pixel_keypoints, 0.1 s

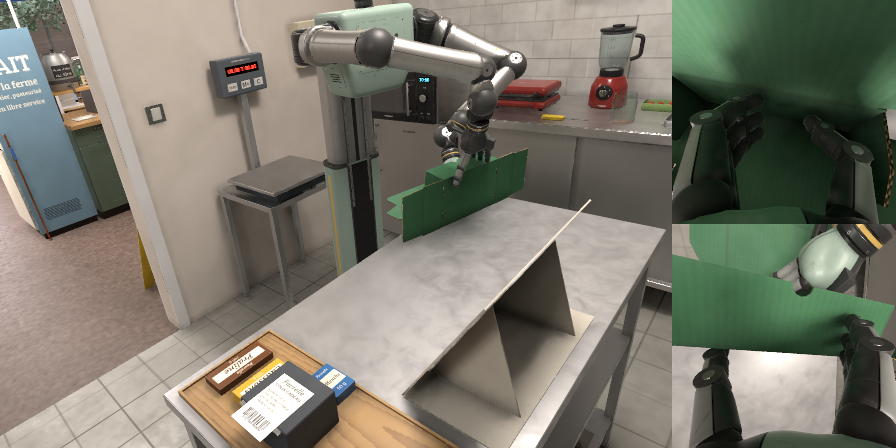R 404 -168 1367, 6 68 73, 64 -59 49, 126, tips 0 -76 145, 23 74 146, 0 74 147, -23 76 145. L 422 -77 1483, 22 95 -22, 89 -10 44, 46, tips 0 33 145, 23 -31 146, 0 -30 147, -23 -31 147. Base. Camera 1516, -11 -89 -44

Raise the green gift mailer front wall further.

R638371504619438502642401503t500501500i500499500m500498501r500492504 L616414500635463501617466498t500502501i500499501m500500500r500500500 B500500500
